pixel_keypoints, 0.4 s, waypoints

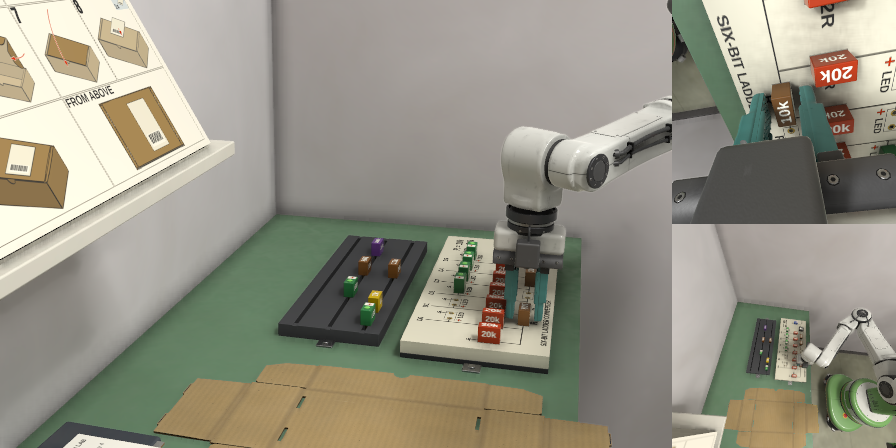R 270 121 1299, 0 95 31, -97 -8 24, 29. Base. Camera 530, 0 -95 -30

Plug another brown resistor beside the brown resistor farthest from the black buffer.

R692493497703615497669610497 B500500500
